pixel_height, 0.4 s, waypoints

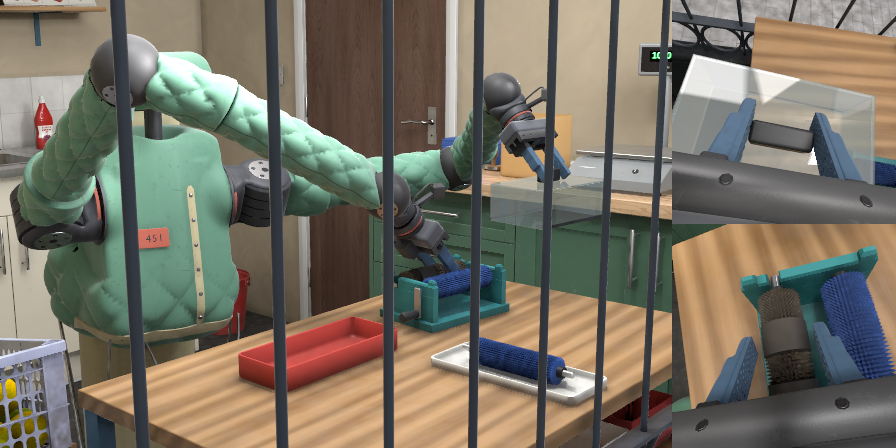R 196 434 1758, 53 73 43, 64 0 -77, 53. L 425 270 1834, 44 72 -54, -78 0 -63, 52. Base. Camera 522, 0 20 98, 100 1 0

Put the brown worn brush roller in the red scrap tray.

R440273071500501500500 L553172253500500500490 B500500500
